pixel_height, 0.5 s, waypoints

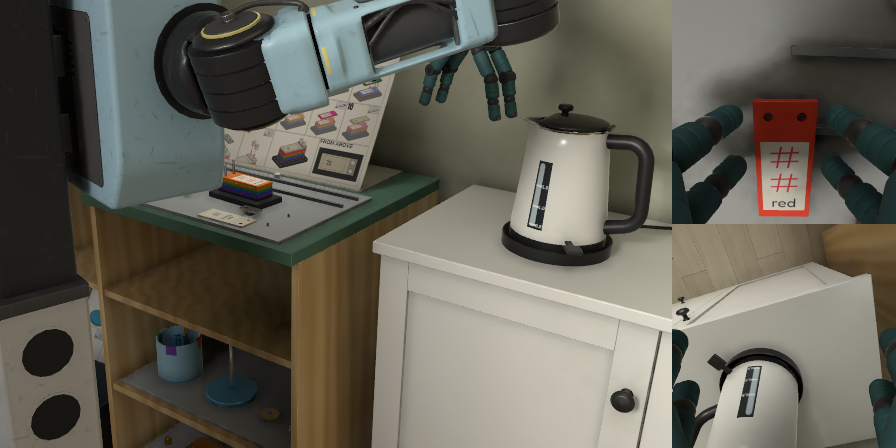R 197 202 1074, 0 100 0, -65 0 76, 112, tips 19 -66 131, 19 66 131, -19 66 131, -19 -66 131. L -305 427 1418, -5 100 -7, -84 0 54, 49, tips 19 33 131, 19 -33 131, -19 -33 131, -19 33 131. Base. Camera 463, 1 35 94, 100 -2 0

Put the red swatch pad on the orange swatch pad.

R466102261500500500500 L178179025500500500493t500495500i500505500m500505500r500495500 B500500500
